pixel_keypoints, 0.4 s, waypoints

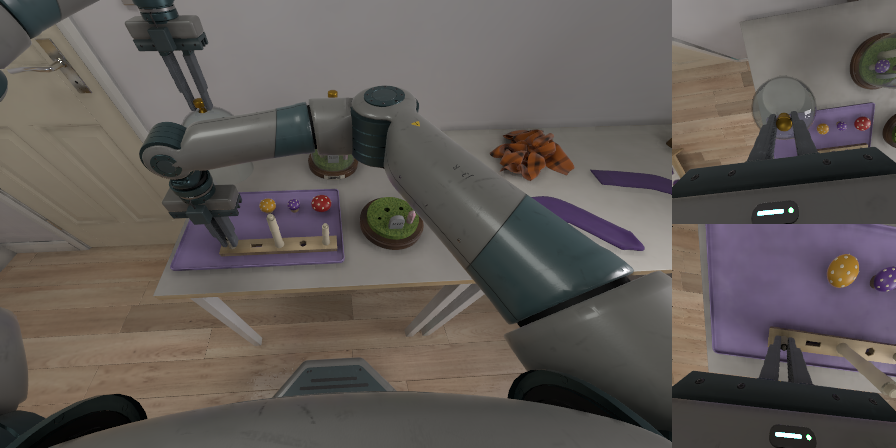R -264 41 583, 0 61 79, 100 -4 4, 12. L -341 -302 592, 0 61 79, 100 -4 3, 27. Base. Head -3 52. Camera 533, 0 -61 -79

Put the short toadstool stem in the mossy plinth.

R370467471387518477395517476 L339233498369320498360319499 B500500500
